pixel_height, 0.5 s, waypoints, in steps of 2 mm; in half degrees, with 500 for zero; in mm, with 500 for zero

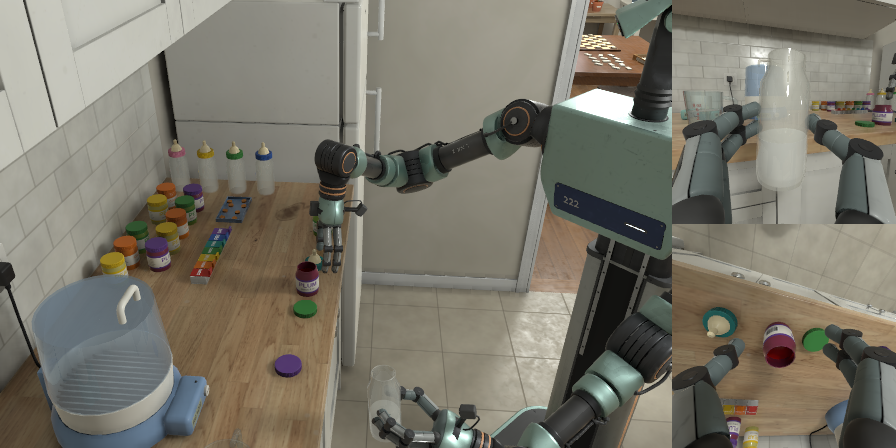R -27 746 1117, -11 99 -12, 24 -9 -97, 89, tips 0 -53 145, 12 53 147, -12 52 147. L 88 777 698, -90 -32 29, 29 5 96, 48, tips 0 32 145, 12 -33 146, -12 -32 146. Camera 1753, 0 51 86, 100 0 0

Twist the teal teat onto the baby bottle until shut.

R313236498515460490501t500500500i500500500m500500500 L387404488500500500486t500477493i500520495m500520495
